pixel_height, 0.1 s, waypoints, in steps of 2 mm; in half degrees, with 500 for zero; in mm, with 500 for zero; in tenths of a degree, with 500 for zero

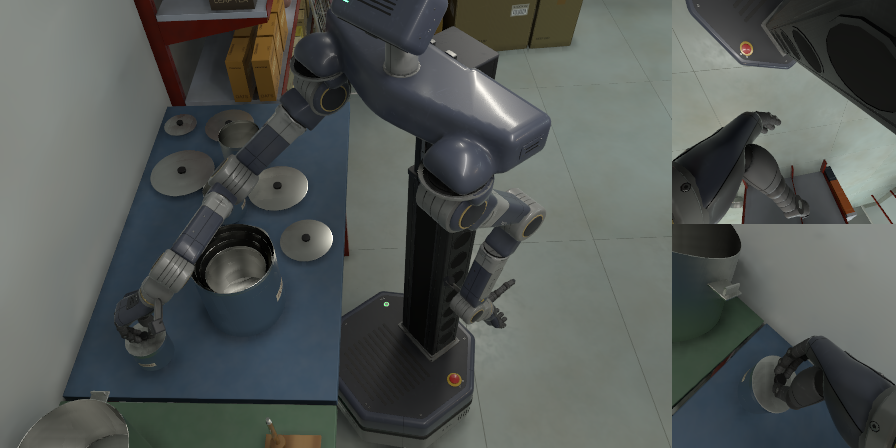R -505 1099 616, -4 100 -1, -100 -4 -9, 12, tips 15 33 124, 24 58 125, 6 60 125, -10 43 56, -22 42 51. L 387 1406 868, 80 19 57, 15 -98 11, 96, tips 15 21 118, 21 -115 119, 4 -115 120, -13 -116 117, -28 -113 96. Base. Camera 2051, -5 77 64, 100 7 0

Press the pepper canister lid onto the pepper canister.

R148328480500494499489t502516495i498492497m500492496r500500500l501498502 L504297323500500501500t500500500m500499501r500500500l500499499 B501500500
